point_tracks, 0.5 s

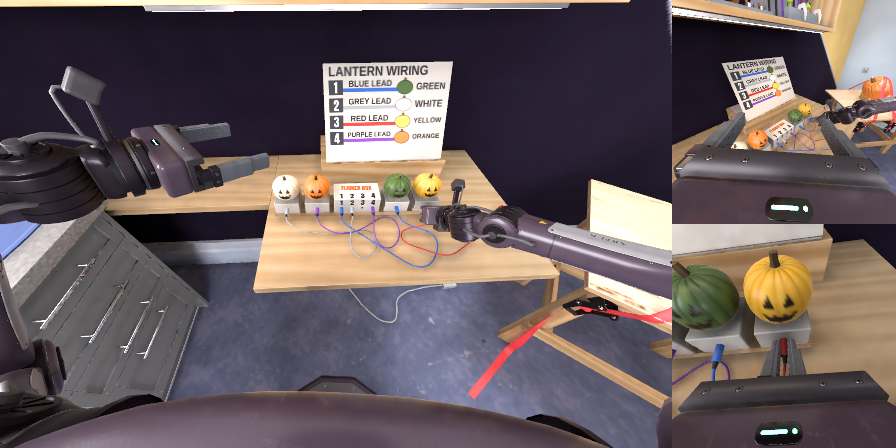R 297 -48 720, -1 -23 97, 100 -1 1, 10. L -152 -125 355, 70 -40 59, 70 57 -44, 110. Base. Camera 568, 0 -65 -76
0: (445.8, 215.7, 0.603)
1: (422.8, 208.2, 0.720)
2: (432.1, 208.1, 0.720)
10: (148.8, 162.0, 0.285)
11: (261.5, 162.2, 0.327)
12: (219.8, 128.3, 0.384)
base: (0.000, 0.000, 0.000)

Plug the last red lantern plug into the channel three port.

0: (446.3, 216.2, 0.601)
1: (420.6, 208.6, 0.718)
2: (435.0, 208.5, 0.718)
10: (148.5, 162.3, 0.284)
11: (261.4, 162.4, 0.326)
12: (219.6, 128.4, 0.383)
